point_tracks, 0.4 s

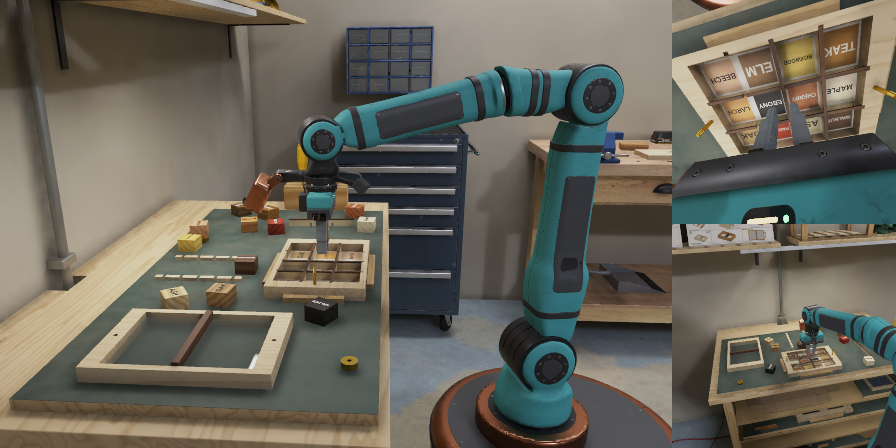R -27 46 1184, 1 96 29, -8 29 -95, 18. Base. Camera 466, -1 -96 -29
0: (320.5, 188.7, 1.149)
1: (322.7, 242.0, 1.202)
2: (320.8, 248.0, 1.166)
base: (0.000, 0.000, 0.000)

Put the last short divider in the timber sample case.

0: (320.2, 165.7, 1.217)
1: (322.4, 216.9, 1.272)
2: (320.5, 222.4, 1.232)
